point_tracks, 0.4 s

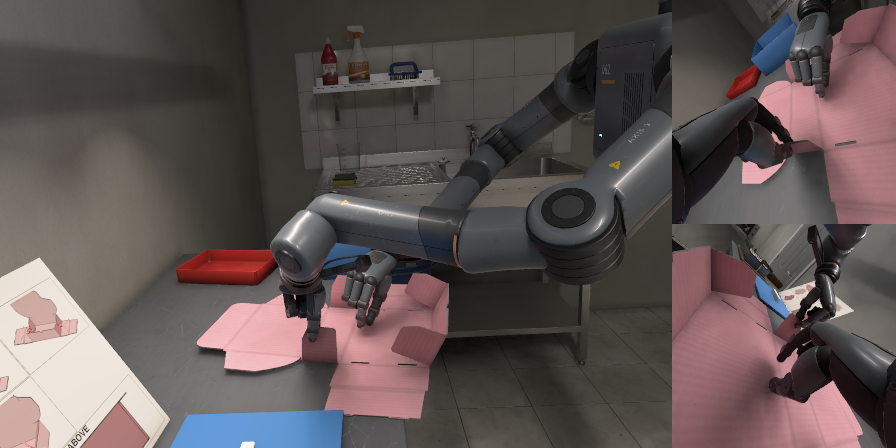R 54 183 1054, -24 97 2, -52 -11 -84, 14, tips 20 26 123, 26 69 125, 6 44 75, -13 40 67. L -40 183 922, 6 95 30, 20 28 -94, 0, tips 16 -42 123, 24 -53 124, 6 -45 63, -14 -43 56. Base. Camera 469, -7 -97 -25
0: (377.7, 257.2, 1.051)
1: (366.7, 316.6, 1.068)
2: (358.3, 317.2, 1.039)
3: (0.020, 0.026, 0.123)
4: (0.026, 0.069, 0.125)
5: (0.006, 0.044, 0.075)
6: (-0.013, 0.040, 0.067)
10: (306.1, 264.9, 0.886)
11: (312.3, 333.2, 0.912)
12: (310.4, 327.7, 0.931)
13: (0.016, -0.042, 0.123)
14: (0.024, -0.053, 0.124)
15: (0.006, -0.045, 0.063)
16: (-0.014, -0.043, 0.056)
base: (0.000, 0.000, 0.000)

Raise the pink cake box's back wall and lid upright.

0: (376.6, 260.2, 1.056)
1: (366.9, 319.2, 1.078)
2: (356.4, 320.3, 1.040)
3: (0.014, 0.015, 0.124)
4: (0.026, 0.070, 0.125)
10: (305.7, 266.2, 0.886)
11: (312.4, 334.7, 0.912)
12: (310.2, 329.4, 0.930)
13: (0.023, -0.065, 0.112)
14: (0.022, -0.029, 0.111)
16: (-0.013, -0.043, 0.057)
